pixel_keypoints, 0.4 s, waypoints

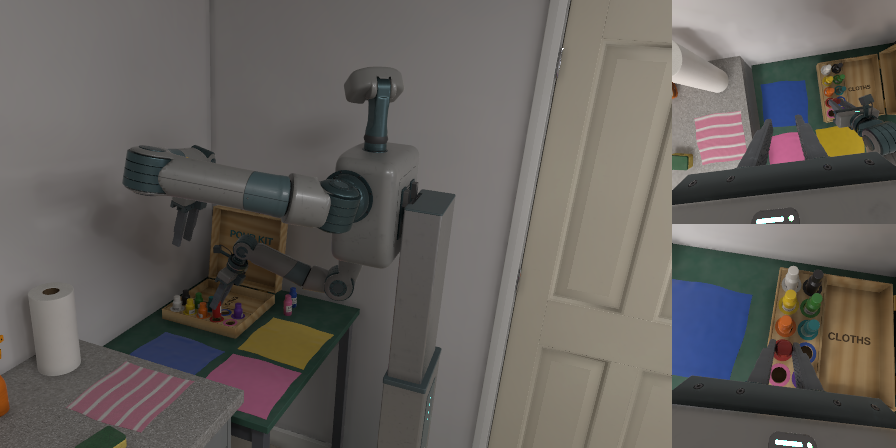R -423 280 2032, -46 78 42, 36 -27 89, 30. L -458 44 1707, -30 86 41, 36 -29 88, 42. Base. Camera 1073, 6 -94 -34

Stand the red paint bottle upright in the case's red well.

R394583502378623504384617499 L354468500 B500500500
